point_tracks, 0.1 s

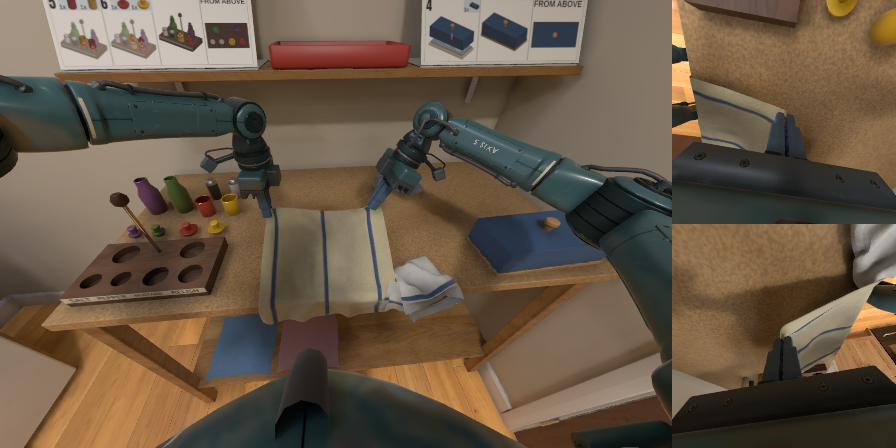R 92 -50 546, -47 71 53, 16 65 -74, 2. L -164 -31 535, 0 75 66, -2 -66 75, 2. Base. Head -6 41. Camera 476, 0 -75 -66
0: (403.6, 160.2, 0.483)
1: (371.3, 199.8, 0.554)
2: (373.9, 205.0, 0.538)
10: (254.2, 163.7, 0.456)
11: (267.2, 207.2, 0.544)
12: (265.3, 212.9, 0.527)
base: (0.000, 0.000, 0.000)
head: (-0.099, 0.722)

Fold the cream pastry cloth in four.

0: (401.6, 161.7, 0.493)
1: (370.3, 200.6, 0.564)
2: (372.5, 205.3, 0.549)
10: (255.3, 164.7, 0.467)
11: (267.7, 207.4, 0.555)
12: (266.0, 212.4, 0.540)
head: (-0.096, 0.722)
